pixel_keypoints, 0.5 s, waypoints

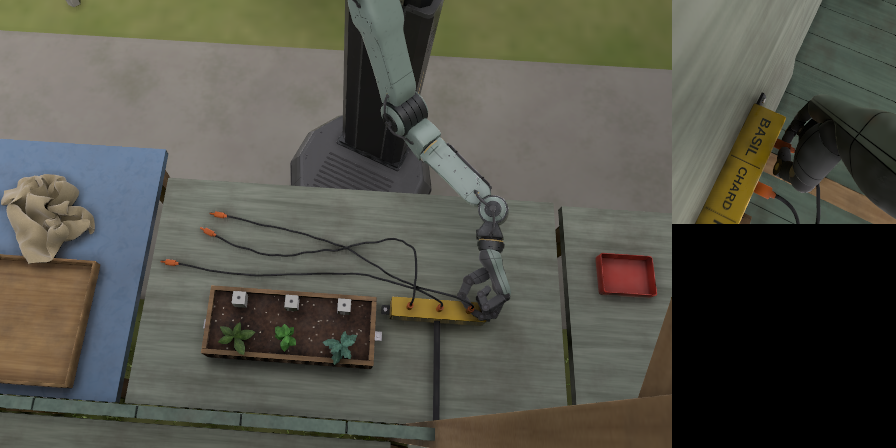R 330 221 1395, -67 74 6, 71 67 -22, 0, tips 22 42 128, 24 69 131, 8 54 76, -14 51 67. Base. Camera 1457, 0 -35 -94

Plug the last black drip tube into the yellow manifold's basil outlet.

R659580513624627513630635514t505525485i506473482m500501499r500501499 B500500500
